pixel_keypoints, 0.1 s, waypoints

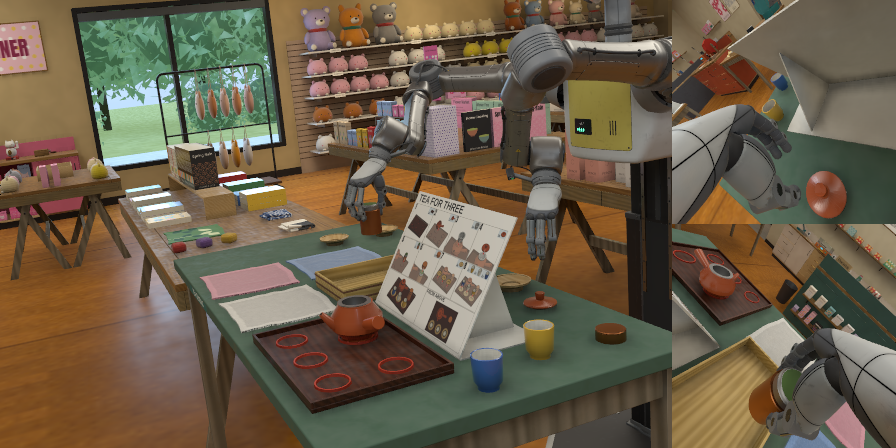R 94 -29 1940, 10 97 22, -80 21 -57, 51, tips 13 16 134, 25 82 135, 7 85 136, -11 78 131. L 459 59 1616, 11 97 21, 36 -23 90, 44, tips 14 -20 134, 26 -81 135, 7 -81 135, -11 -43 72. Base. Camera 593, -11 -97 -21

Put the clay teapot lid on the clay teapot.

R529416500541479498525485502t500521496i498487498m500492499r500500500 L698490512702560513699573509t500500500i500500500m500499500r500500499 B500500500
